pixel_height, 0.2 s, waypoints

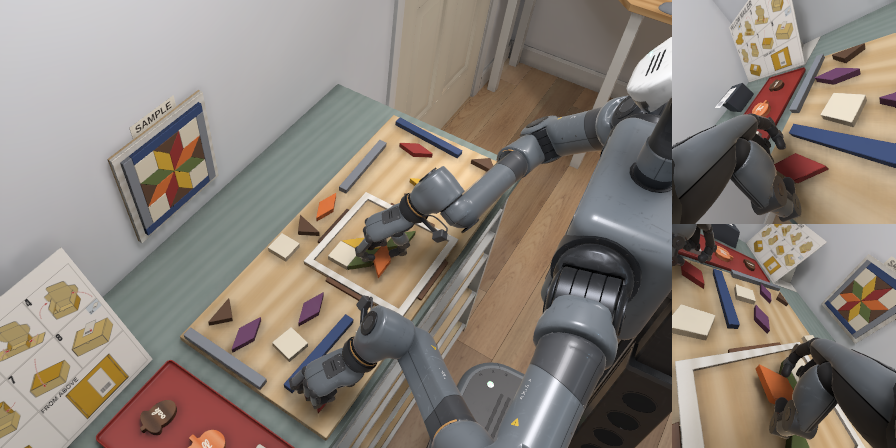R 106 1118 827, 1 100 -2, -100 1 -3, 17, tips 17 23 108, 26 68 109, 6 45 63, -13 42 57. L -14 1136 523, 0 100 -1, 95 0 31, 25, tips 17 -17 107, 27 -75 109, 6 -44 75, -13 -40 66. Camera 1181, 1 77 63, 100 -1 0

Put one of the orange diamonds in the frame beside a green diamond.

R379258059500501500485t501506497i499492497m500500500r500500500 L323389044500501500499t500501501i500500500m500500500r500500499
